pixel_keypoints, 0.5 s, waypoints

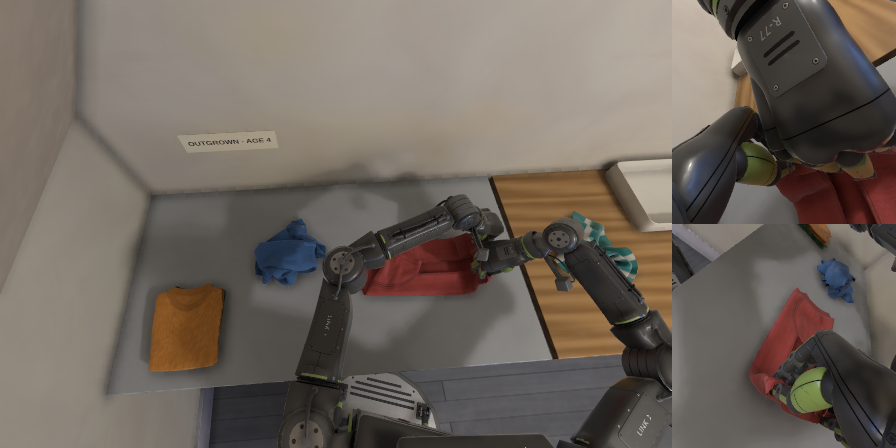R 401 134 862, 8 47 88, -100 5 6, 0, tips 14 38 124, 20 53 126, 3 53 126, -13 47 121, -27 49 109. L 402 47 905, 7 43 90, -97 23 -4, 1, tips 14 -39 125, 22 -55 127, 4 -55 126, -13 -47 122, -28 -49 109. Base. Camera 920, 0 -46 -89

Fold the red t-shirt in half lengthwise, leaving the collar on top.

R643535446636564450628564452t506533483i500480491m501489495r500500500l500500500 L636480450624513455629511453t506464481i498522490m500513493r500500500l500500500
